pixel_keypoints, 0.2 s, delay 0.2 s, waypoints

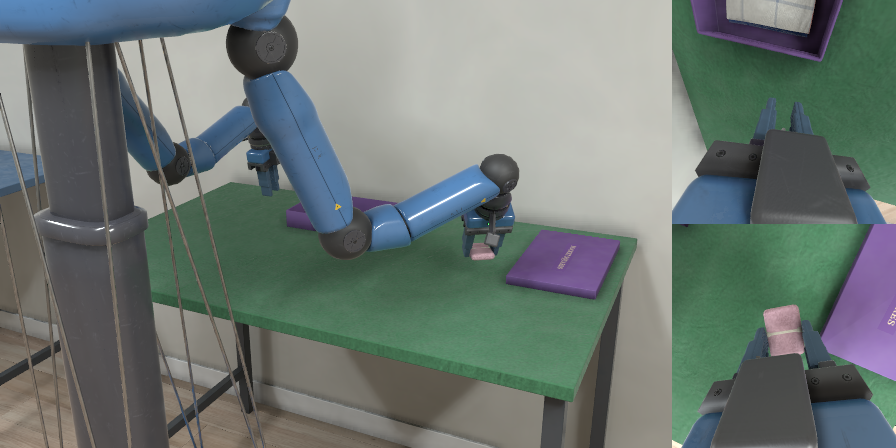R 305 51 1592, -1 65 76, 100 -5 6, 49. L -173 -93 1982, 11 87 48, -46 47 -75, 24. Base. Camera 667, -2 -94 -34

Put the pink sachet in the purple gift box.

R617459551596514548623512548 L427384499430451500438440500 B500501500
